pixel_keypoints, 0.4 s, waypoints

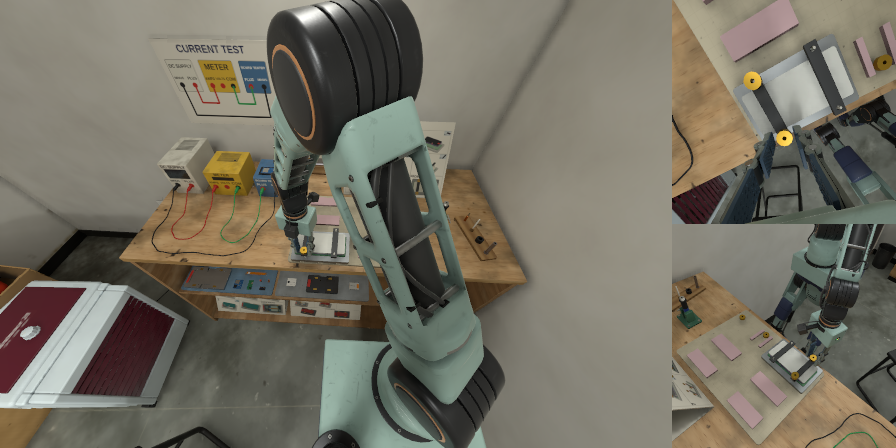R -106 79 729, 0 62 78, 96 22 -17, 33. Base. Camera 691, 0 -63 -78

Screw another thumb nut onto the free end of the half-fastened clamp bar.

R462501500459541480473529519
